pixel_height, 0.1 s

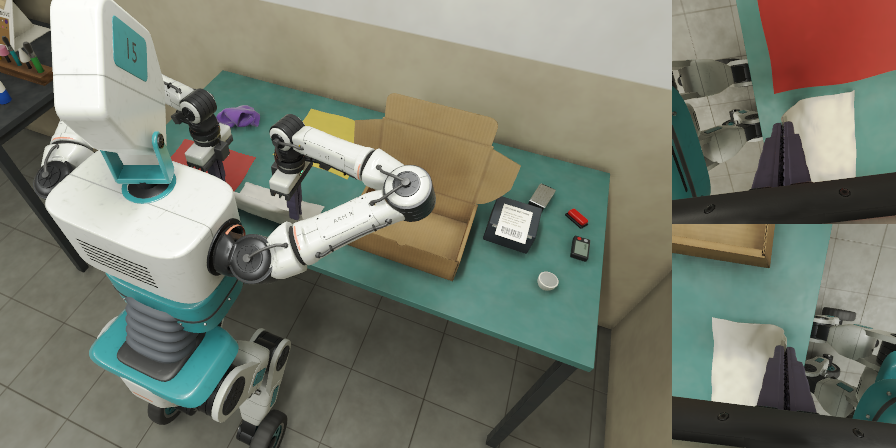R -97 896 766, 0 100 0, -40 0 -92, 2. L -299 896 854, 0 100 0, 39 0 92, 2. Base. Camera 1018, 0 77 63, 100 -1 0

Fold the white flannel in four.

R295212120500500500498 L220187120500500500498 B500500500
